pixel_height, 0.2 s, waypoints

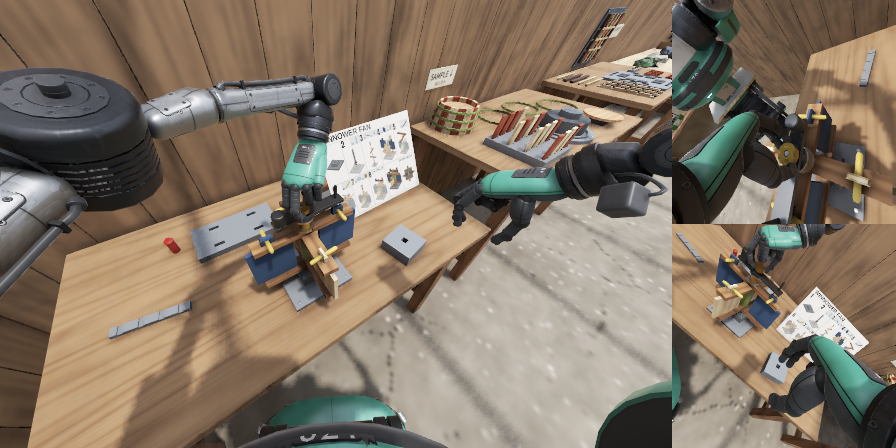R 260 300 274, -1 100 0, -69 0 73, 50, tips 15 14 124, 24 79 125, 6 79 125, -10 40 66, -22 39 59. L -73 327 359, 0 100 0, 28 0 96, 27, tips 15 -25 124, 24 -68 125, 6 -67 125, -10 -43 56, -22 -42 51. Base. Head -3 41. Camera 591, 0 73 69, 100 -1 0

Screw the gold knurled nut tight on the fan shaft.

R478227291500500500499i500500500m500500500r500500500l500500500 L300205265500500500485t500489498i500505499m500505498r500500500l500500500 B500500500
